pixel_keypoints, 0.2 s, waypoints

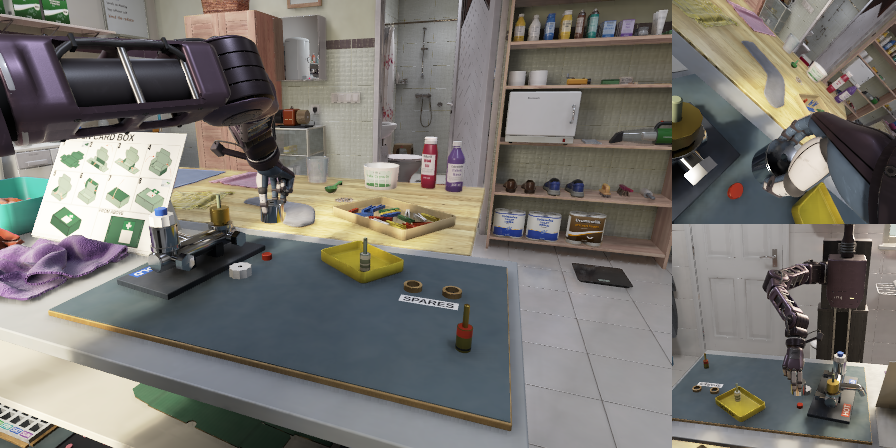R -138 -39 900, -1 95 32, 33 -29 90, 43, tips 12 10 104, 21 65 105, 5 66 105, -9 35 47, -18 35 43. Base. Camera 1155, -1 -95 -30

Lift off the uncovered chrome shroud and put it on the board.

R452422511447507522458497504t501516498i498492499m500492498r500500500l500500500 B500500500
